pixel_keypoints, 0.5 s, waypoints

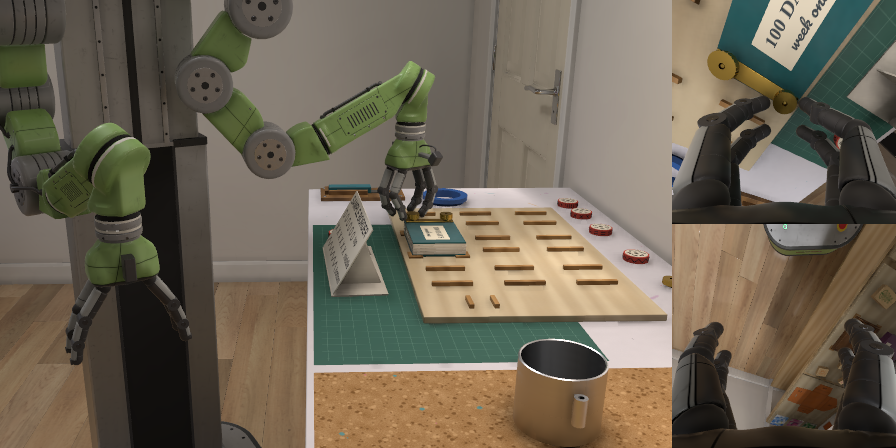R -286 158 1004, 0 95 31, 88 -14 45, 126, tips 18 -74 147, 18 74 147, -18 74 147, -18 -74 147. L 146 -29 1484, -1 95 31, -84 16 -52, 30, tips 18 23 147, 18 -23 147, -18 -23 147, -18 23 147. Base. Camera 490, 0 -95 -31

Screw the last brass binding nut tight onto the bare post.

R286547500239685500345652500 L572392500565479504574476496t500494500i500508500m500509500r500491500 B500500500
